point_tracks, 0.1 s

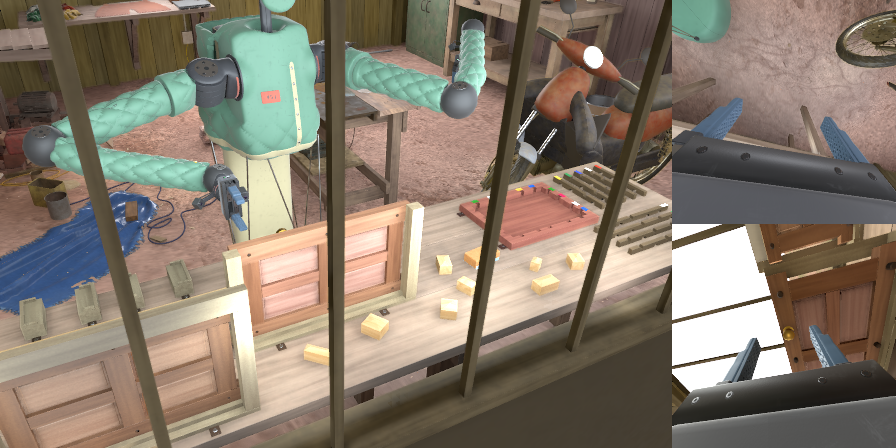R -244 -26 1470, 43 48 -76, 1 84 54, 69. L 520 -559 2287, 0 84 54, 86 -28 43, 110. Base. Camera 1038, 0 -84 -54
0: (226.7, 192.3, 1.562)
1: (238.3, 197.8, 1.446)
2: (241.6, 227.5, 1.495)
10: (468.8, 53.1, 2.222)
11: (477.4, 80.5, 2.314)
12: (452.5, 86.1, 2.259)
base: (0.000, 0.000, 0.000)

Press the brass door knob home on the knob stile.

done
